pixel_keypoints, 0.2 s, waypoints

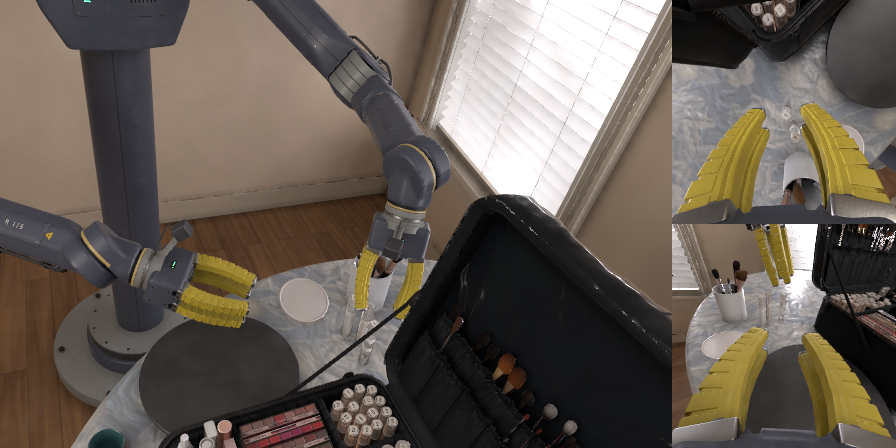R -147 126 858, 92 33 21, -3 60 -80, 42. L 74 138 867, -21 94 27, -97 -23 5, 43. Camera 1505, 16 -79 -60

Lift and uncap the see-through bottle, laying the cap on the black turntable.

R339579500414595498407631502 L557534504524628504557640504
